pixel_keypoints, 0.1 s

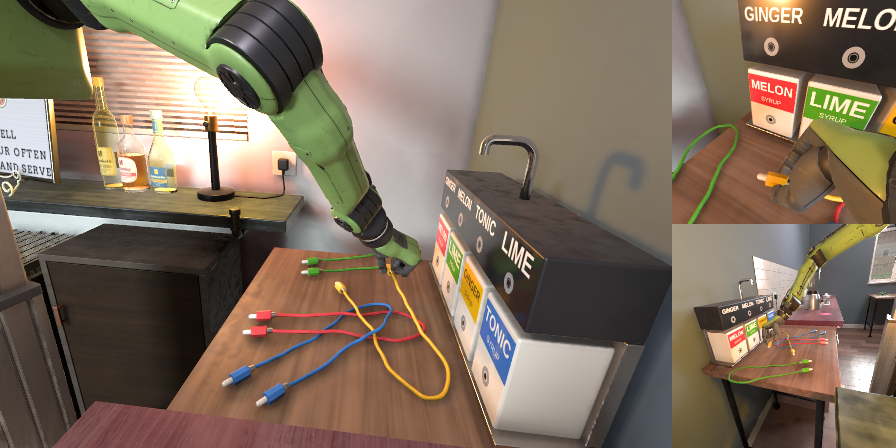R 119 98 736, -10 67 74, 100 7 7, 5, tips 16 32 124, 16 60 125, 6 45 63, -10 43 56. Base. Camera 393, 5 -94 -34

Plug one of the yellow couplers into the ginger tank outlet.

R562512493554569493563571486t501513496i502488496m500500500r500500500
